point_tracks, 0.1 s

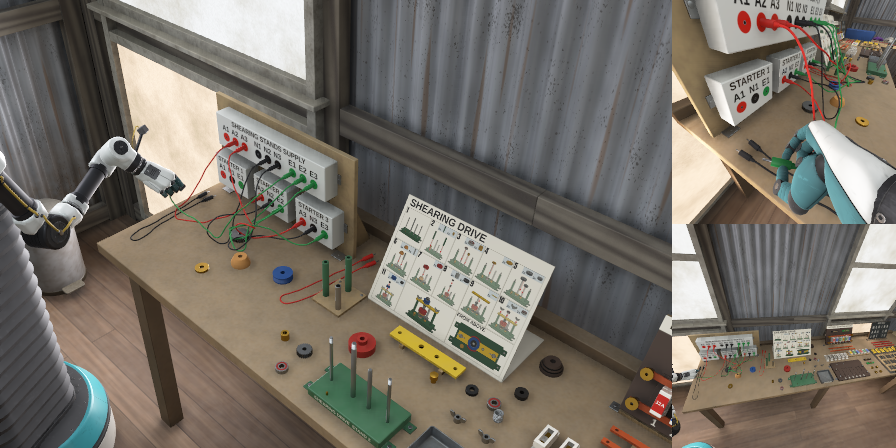R -495 -109 2171, 25 43 87, 87 30 -40, 2, tips 17 34 107, 18 56 108, 7 45 62, -10 43 56, -22 42 51. Base. Camera 1271, 0 -81 -59
0: (157.2, 168.6, 2.067)
1: (172.6, 186.8, 2.176)
2: (178.1, 188.8, 2.167)
3: (0.017, 0.034, 0.107)
4: (0.018, 0.056, 0.108)
5: (0.007, 0.045, 0.062)
6: (-0.010, 0.043, 0.056)
7: (-0.022, 0.042, 0.051)
base: (0.000, 0.000, 0.000)

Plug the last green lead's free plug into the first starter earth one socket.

0: (164.9, 163.7, 2.088)
1: (183.0, 181.7, 2.195)
2: (187.3, 184.1, 2.185)
3: (0.018, 0.040, 0.104)
4: (0.020, 0.050, 0.105)
7: (-0.021, 0.041, 0.052)
